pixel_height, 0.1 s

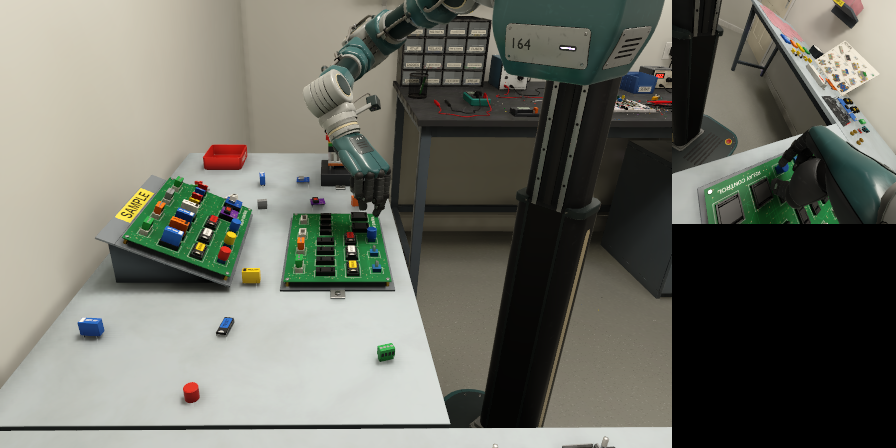R 67 384 870, 1 100 0, 65 -1 -76, 9, tips 15 30 125, 16 63 126, 7 43 74, -10 40 64, -21 39 59. Base. Camera 456, 0 44 90, 100 -1 0

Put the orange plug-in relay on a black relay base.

R366197072500513500504t500498500i499503499m500500500r500500501l500501501 B500500500
